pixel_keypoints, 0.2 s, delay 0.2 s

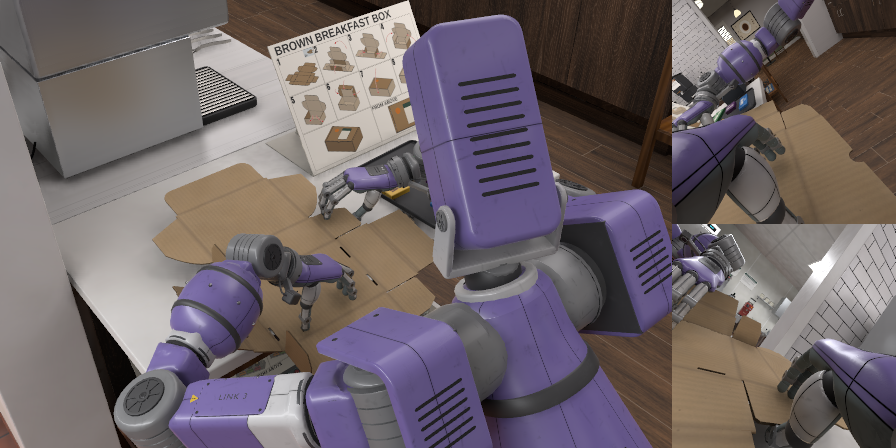R 5 -14 1486, -58 74 35, -77 -34 -54, 40, tips 14 19 125, 21 74 125, 4 74 125, -12 75 122. L -14 148 1301, 11 74 66, -76 49 -43, 88, tips 15 5 125, 21 -98 125, 4 -98 125, -13 -98 122. Base. Camera 1783, -2 -80 -60

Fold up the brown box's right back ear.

R536421499511496498491481500t501501500i500500500m500500500r500500500 L476522512458620507505576510t500500500i500501500m500500500r500500500 B500500500
